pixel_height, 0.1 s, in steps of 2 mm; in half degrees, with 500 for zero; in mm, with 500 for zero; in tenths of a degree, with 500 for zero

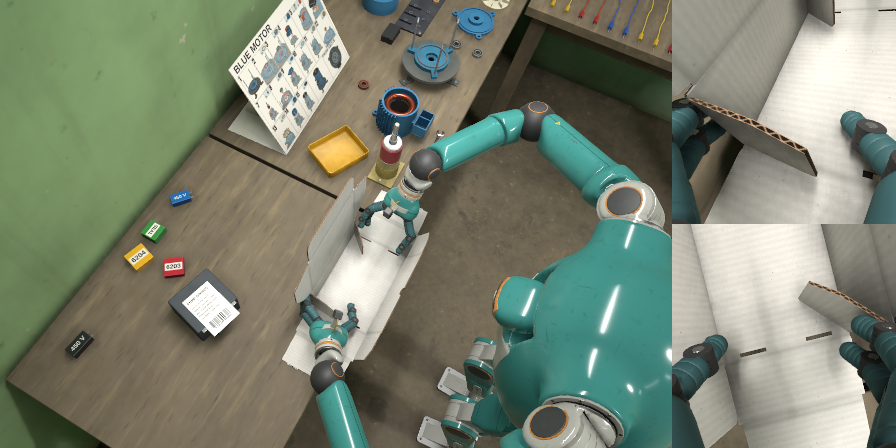R 177 1215 600, -31 89 -33, -77 -3 64, 94, tips 0 -55 146, 12 60 146, -12 54 146. L 44 1256 436, 3 48 87, 95 25 -17, 93, tips 0 55 145, 12 -55 146, -12 -55 147. Base. Camera 2086, 4 89 46, 100 -5 0

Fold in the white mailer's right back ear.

R403222451503506503501t500500500i500498500m500500500 L329305405498499505506t500508500i500504500
